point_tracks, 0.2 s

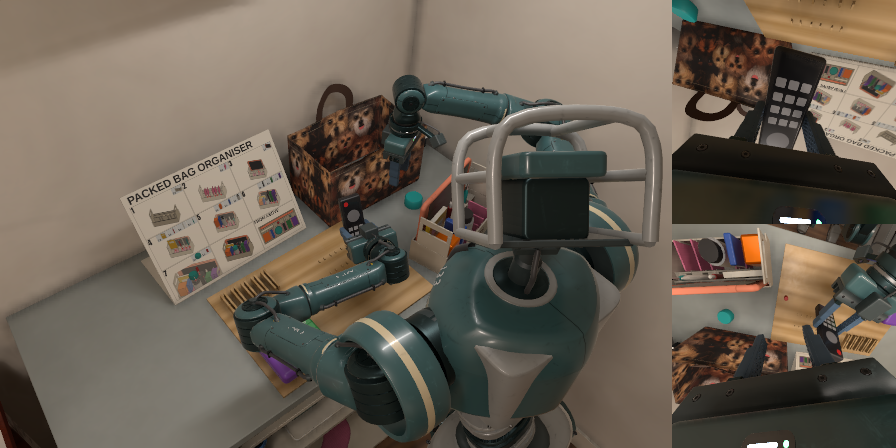R 146 -119 1223, -1 69 72, -45 64 -62, 51. L 46 11 1276, -35 -36 87, -92 32 -24, 51. Base. Camera 1102, 1 -70 -72
0: (403.3, 129.1, 1.137)
1: (403.7, 163.0, 1.245)
2: (392.2, 180.8, 1.201)
10: (374.9, 247.5, 1.172)
11: (340.8, 232.5, 1.268)
12: (367.5, 223.0, 1.285)
base: (0.000, 0.000, 0.000)

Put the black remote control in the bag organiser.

0: (380.0, 124.4, 1.111)
1: (387.1, 161.7, 1.214)
2: (364.6, 174.9, 1.181)
10: (373.0, 244.0, 1.178)
11: (341.4, 216.4, 1.259)
12: (365.2, 209.9, 1.273)
